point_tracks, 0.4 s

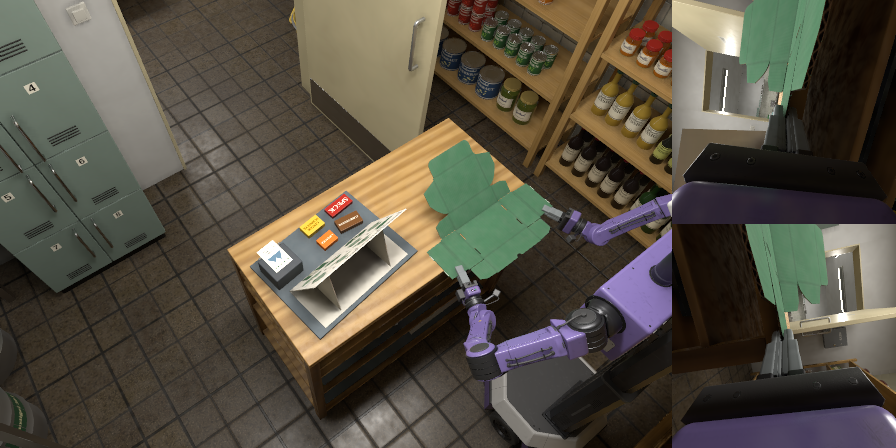R 828 -56 2048, -83 -46 31, -2 -53 -85, 3. L 455 170 1914, -27 -81 52, 2 53 85, 6. Base. Camera 2583, -2 -53 -85
0: (573.8, 222.8, 2.010)
1: (543.4, 210.4, 2.058)
2: (545.3, 207.1, 2.038)
10: (471.3, 297.8, 1.852)
11: (457.4, 270.6, 1.925)
12: (458.7, 267.4, 1.903)
base: (0.000, 0.000, 0.000)

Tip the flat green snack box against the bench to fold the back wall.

0: (576.6, 223.7, 2.009)
1: (545.1, 212.7, 2.065)
2: (548.9, 206.3, 2.026)
10: (470.9, 298.1, 1.852)
11: (457.0, 270.6, 1.922)
12: (457.9, 268.1, 1.905)
